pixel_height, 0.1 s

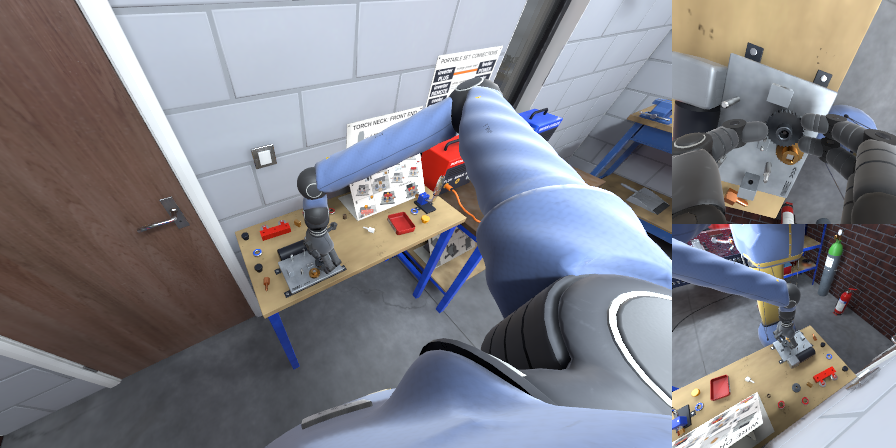R -57 760 534, 1 100 3, 70 1 -72, 37, tips 0 -31 159, 15 29 160, -15 29 160. Base. Camera 816, 0 72 69, 100 0 0

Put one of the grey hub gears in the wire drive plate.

R321262045500500500485t500518491i500484494m500486494
